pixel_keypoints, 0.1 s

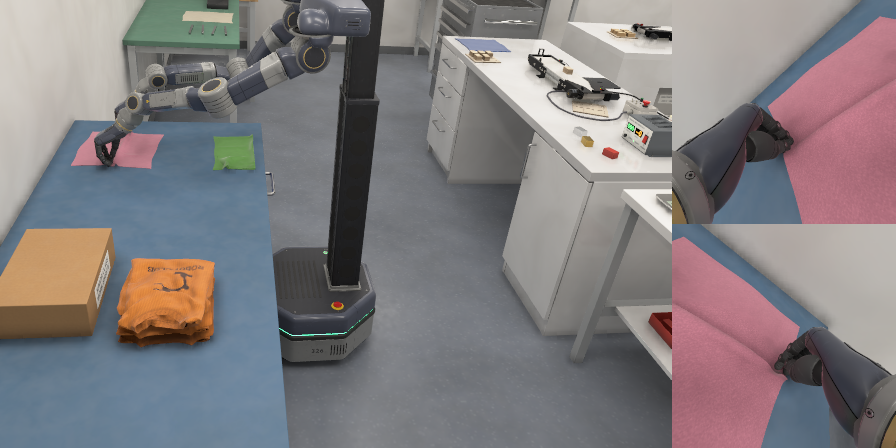R -757 -336 2207, -8 85 51, -99 -3 -11, 0, tips 13 66 114, 22 51 125, 3 51 124, -13 50 122, -28 52 109. L -742 -210 1999, -9 85 52, 99 4 11, 0, tips 13 -49 124, 21 -53 126, 3 -48 126, -13 -47 122, -28 -49 109. Base. Camera 1727, 7 -85 -52

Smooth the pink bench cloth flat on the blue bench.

R289315500295361500290361500t502480510i499498501m501496501r500497500l500497500 L272355501279405501272405501t508461476i496528486m503513492r500499500 B500500500
